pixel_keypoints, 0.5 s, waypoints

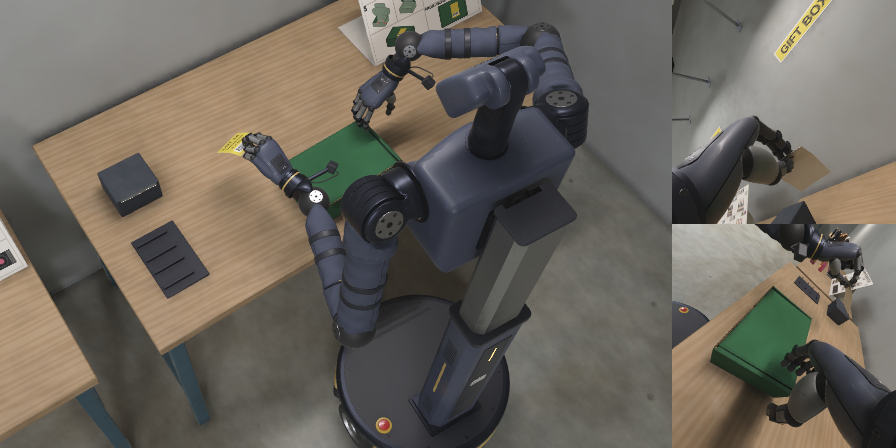R 108 -277 2031, 2 48 88, -81 52 -27, 60, tips 15 9 124, 21 84 125, 4 84 125, -13 84 122, -27 87 109. L -207 -193 1859, -70 -30 65, 29 71 64, 0, tips 15 -40 124, 24 -53 125, 7 -51 125, -10 -43 56, -22 -41 51. Base. Camera 2502, 4 -52 -86

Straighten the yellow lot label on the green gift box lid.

R541298500551332500529351501t500500500i500500500m500500500r500500500l500500500 L493394514463379515460368516t501493497i500502499m499504497r500501500l501500501 B500500500
